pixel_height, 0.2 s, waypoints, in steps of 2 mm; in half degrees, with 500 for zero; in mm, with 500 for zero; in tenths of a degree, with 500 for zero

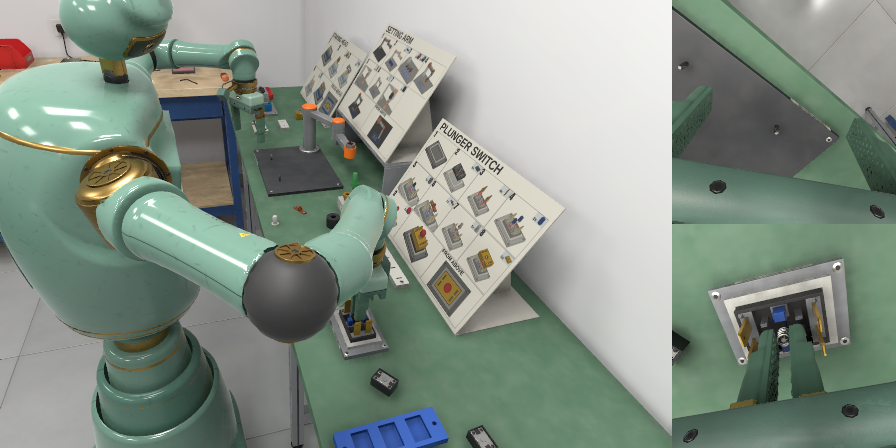R 65 581 587, 0 100 0, -28 0 96, 11. L -233 510 1227, 1 100 0, -69 0 73, 110. Base. Camera 1537, 2 56 83, 100 -4 0

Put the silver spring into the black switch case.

R357312474500500500489 L248131513500502500500 B500500500
